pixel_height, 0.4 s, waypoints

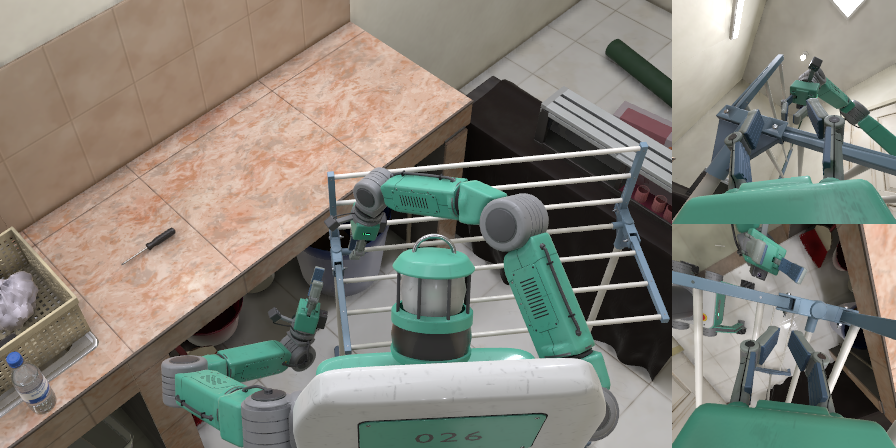R -16 1610 1183, -23 97 -3, -10 1 100, 15. L -104 1676 1154, 29 -86 42, -2 -45 -89, 55. Base. Camera 1821, -3 79 62, 100 4 0

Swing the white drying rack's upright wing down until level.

R354248217504500500500 L318279145495502502501 B500500500
